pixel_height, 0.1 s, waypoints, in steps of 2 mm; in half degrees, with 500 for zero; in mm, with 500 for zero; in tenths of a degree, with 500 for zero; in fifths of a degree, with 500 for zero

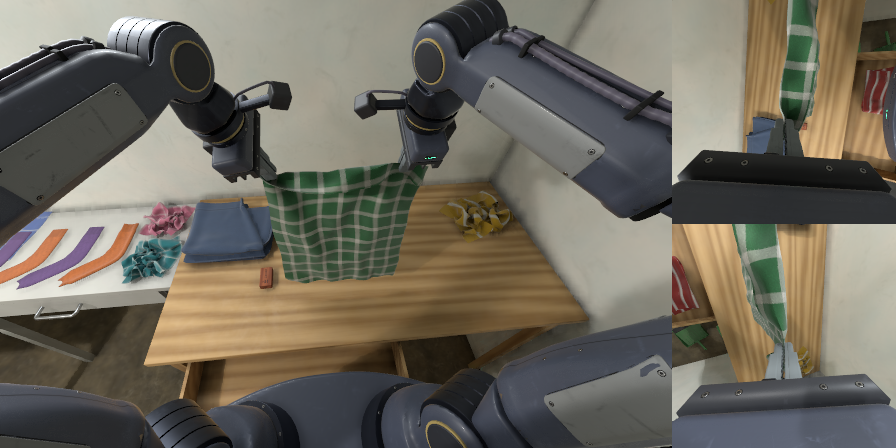R 127 292 396, 2 93 38, -8 -38 92, 2. L -119 292 374, 22 90 38, 9 37 -92, 2. Base. Head -6 49. Camera 1595, 0 76 65, 100 0 0

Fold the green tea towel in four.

R405163652500500500499 L268171652500500500498 B500500501 E498500
